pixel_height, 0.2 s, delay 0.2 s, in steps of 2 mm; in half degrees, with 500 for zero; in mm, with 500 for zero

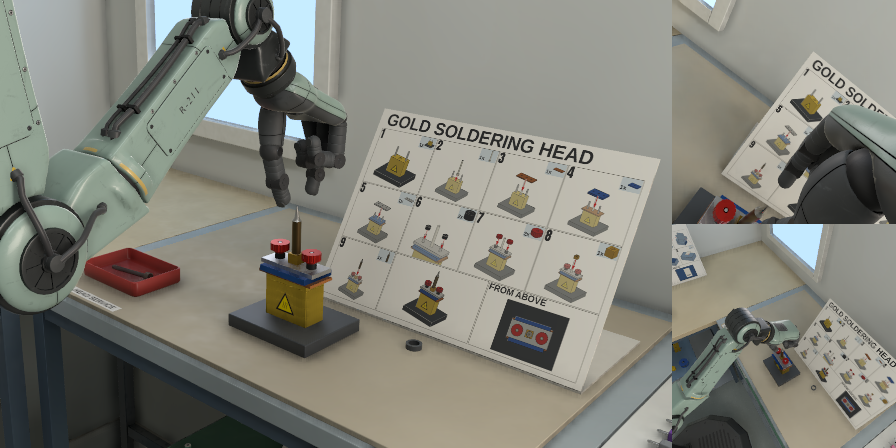R -38 299 1041, 2 100 4, 64 -5 77, 21, tips 19 29 149, 20 84 150, 8 53 85, -13 50 75. Camera 1360, 1 32 95, 100 -4 0

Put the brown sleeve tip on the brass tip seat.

R279158552499500499519t500487500i500512500m500500503r500499504
